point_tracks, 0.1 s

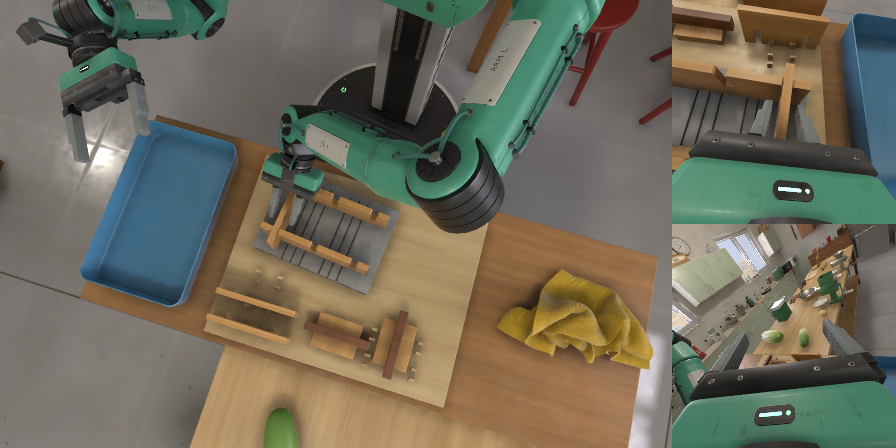R -331 -122 697, 25 96 -15, -90 28 34, 110. L -110 -19 993, -26 79 56, -92 -38 11, 34. Camera 1051, -2 -22 -97
0: (95.8, 65.4, 0.716)
1: (143.4, 123.8, 0.675)
2: (77.9, 154.3, 0.719)
10: (294.5, 164.6, 0.925)
11: (270.6, 208.8, 0.996)
12: (294.2, 218.6, 0.990)

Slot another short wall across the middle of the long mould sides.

0: (95.7, 65.5, 0.716)
1: (143.4, 123.9, 0.676)
2: (77.9, 154.4, 0.719)
10: (295.1, 160.5, 0.912)
11: (270.7, 205.6, 0.982)
12: (294.5, 215.7, 0.976)
